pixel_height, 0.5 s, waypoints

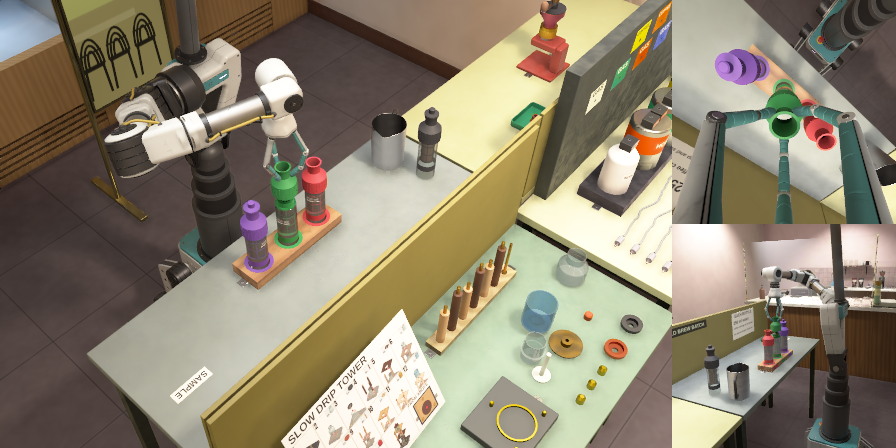R -148 1260 1355, 0 100 0, 54 0 84, 28, tips 0 -20 198, 18 10 199, -18 10 198. Base. Camera 1546, -1 73 68, 100 1 0

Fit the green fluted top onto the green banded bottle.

R283182250500500500485t500509498i485492494m516493494 B500500500
